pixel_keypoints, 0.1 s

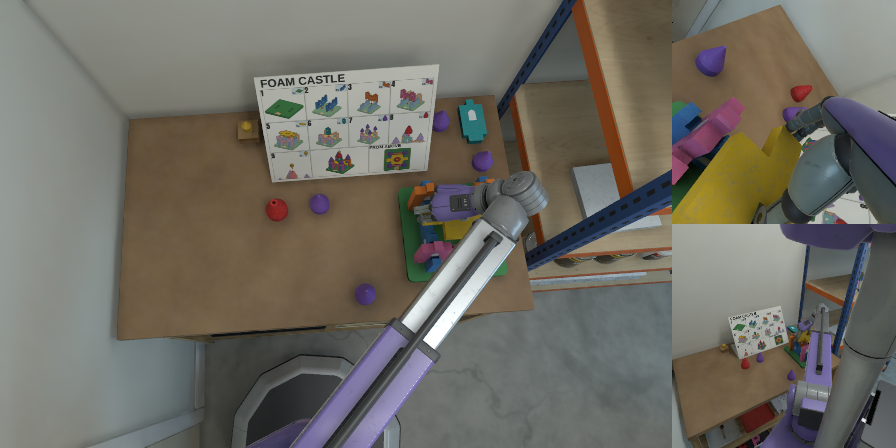R 234 -22 1060, -1 5 100, -100 7 -2, 79, tips 15 -1 122, 24 93 122, 6 93 123, -8 28 64, -17 31 57. Base. Camera 2004, 0 -28 -96

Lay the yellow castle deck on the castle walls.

R614479509619484507582488508t501513500i499490501m500496500r500500498l501500502 B500500500
